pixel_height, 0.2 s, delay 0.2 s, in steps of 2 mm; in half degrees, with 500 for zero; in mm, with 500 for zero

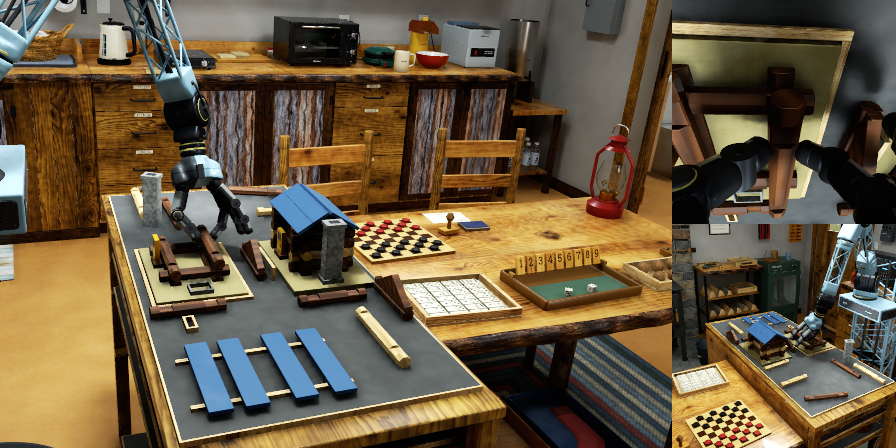R -262 620 1520, 20 92 -32, 92 -7 38, 18, tips 0 -22 175, 30 91 177, 0 19 178, -30 92 177. Camera 1564, 2 36 93, 100 -7 0

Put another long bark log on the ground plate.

R203234467501499498485t500513496i500503499m500481492r500502499
